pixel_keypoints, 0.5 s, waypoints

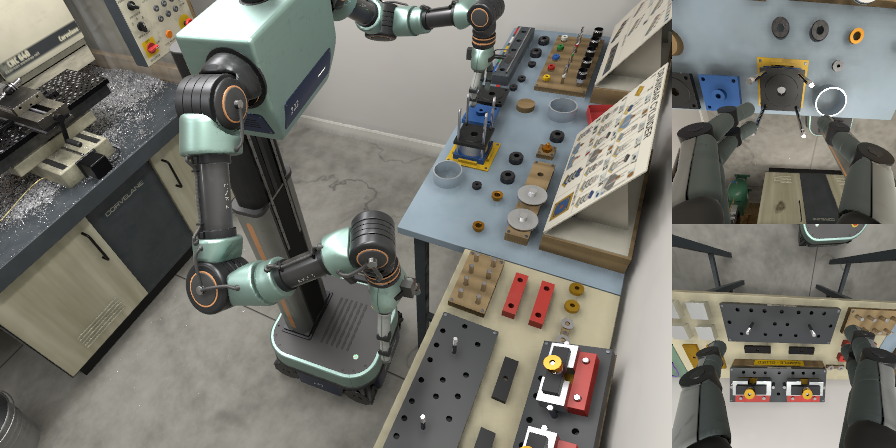R 117 180 856, 26 66 70, 39 -74 55, 126, tips 0 -75 146, 12 74 147, -12 74 147. L 413 -380 1324, 15 66 74, -48 70 -53, 69, tips 0 47 146, 12 -40 147, -12 -39 147. Base. Camera 1866, -15 -66 -74

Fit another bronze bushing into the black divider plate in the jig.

R549588500548695499573595500 L651273451650343454657324444t500484499i500516498m500516498 B500500500
